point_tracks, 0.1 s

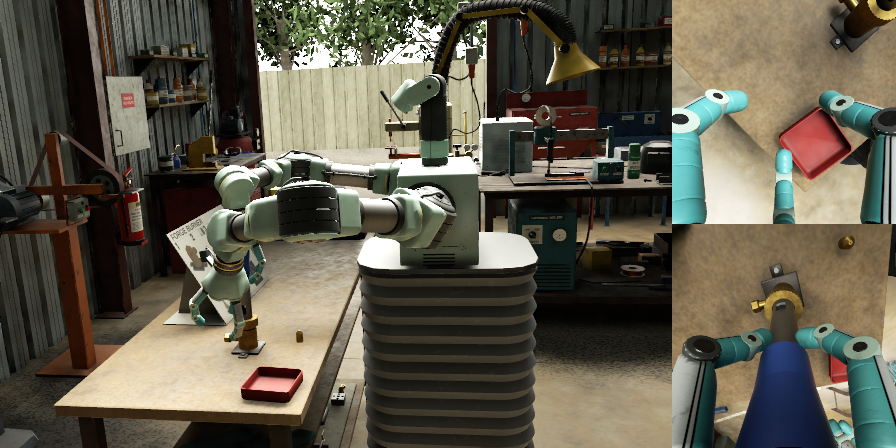R -230 138 1553, 5 97 22, 57 15 -81, 24, tips 0 -20 144, 18 10 144, -17 10 144. L -243 207 1346, -17 81 56, 36 -47 80, 72, tips 0 43 147, 38 -22 147, -39 -22 146. Base. Camera 653, -5 -97 -22
0: (237.5, 231.6, 1.526)
1: (237.9, 276.8, 1.571)
2: (245.9, 280.7, 1.535)
3: (0.000, -0.020, 0.144)
4: (0.018, 0.010, 0.144)
5: (-0.017, 0.010, 0.144)
10: (225.9, 276.8, 1.280)
11: (232.2, 307.2, 1.384)
12: (210.3, 332.9, 1.309)
13: (0.000, 0.043, 0.147)
14: (0.038, -0.022, 0.147)
15: (-0.039, -0.022, 0.146)
base: (0.000, 0.000, 0.000)

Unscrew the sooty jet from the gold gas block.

0: (237.3, 229.8, 1.525)
1: (239.1, 275.7, 1.563)
2: (244.4, 278.3, 1.540)
3: (0.000, 0.011, 0.125)
4: (-0.017, -0.010, 0.115)
5: (0.018, -0.010, 0.115)
10: (226.2, 276.8, 1.281)
11: (230.2, 309.8, 1.377)
12: (213.0, 329.9, 1.319)
13: (0.000, 0.033, 0.147)
14: (0.029, -0.016, 0.147)
15: (-0.029, -0.016, 0.146)
